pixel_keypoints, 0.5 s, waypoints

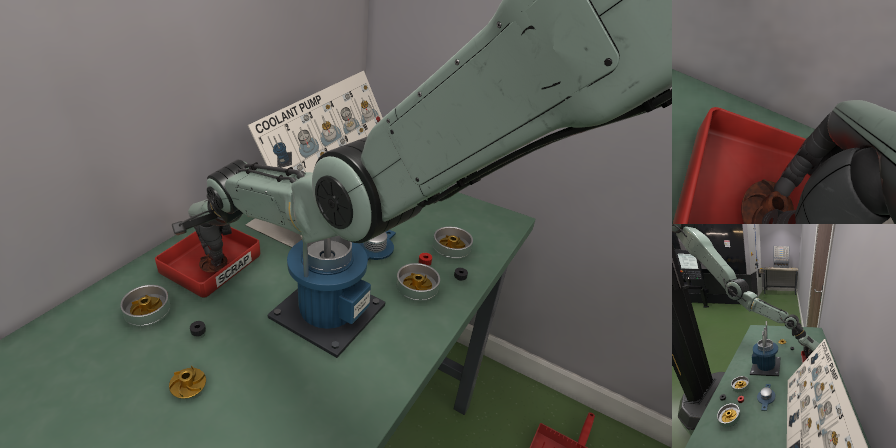R -254 61 1020, -3 79 61, -52 -53 67, 6, tips 19 39 148, 21 74 150, 8 54 76, -13 51 67. Camera 678, 1 -82 -58

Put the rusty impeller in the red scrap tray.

R369473501380550498374537502t501497500i500502499m500500500r500499501
